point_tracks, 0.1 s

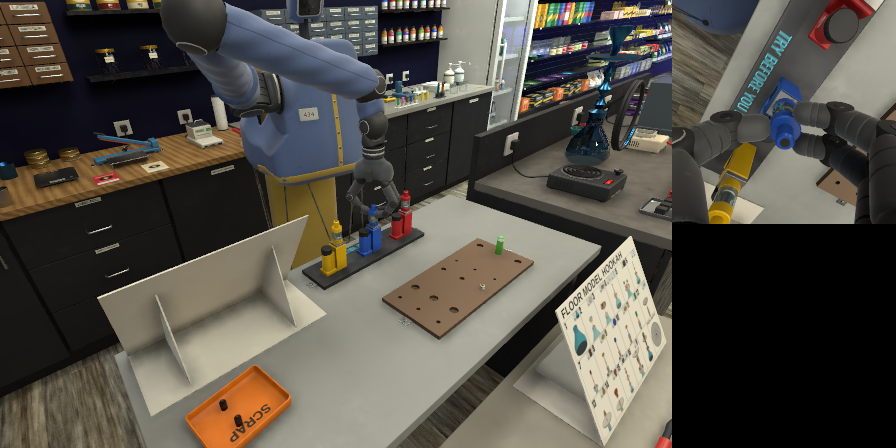R 111 -30 1097, 5 88 48, 93 14 -34, 17, tips 0 -22 159, 15 17 160, -15 18 159. Base. Camera 640, -5 -88 -48
0: (372.4, 175.0, 1.039)
1: (366.3, 212.2, 1.103)
2: (378.4, 213.8, 1.090)
3: (0.000, -0.022, 0.159)
4: (0.015, 0.017, 0.160)
5: (-0.015, 0.018, 0.159)
base: (0.000, 0.000, 0.000)

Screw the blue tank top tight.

0: (372.6, 174.9, 1.039)
1: (366.3, 212.1, 1.104)
2: (378.9, 213.8, 1.090)
3: (0.000, -0.024, 0.159)
4: (0.015, 0.018, 0.160)
5: (-0.015, 0.020, 0.159)
